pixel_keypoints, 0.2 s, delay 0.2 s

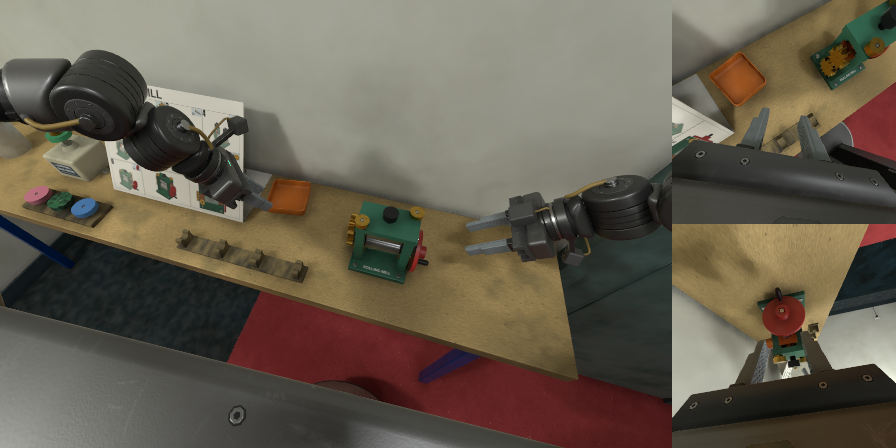R 269 27 556, -68 24 69, -28 78 -55, 46. L -153 -56 580, 45 31 84, 48 71 -52, 41. Base. Head 12 54. Camera 1484, 0 -59 -81

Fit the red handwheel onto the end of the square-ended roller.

R720489470644493476644535473 L377417501 B500500500
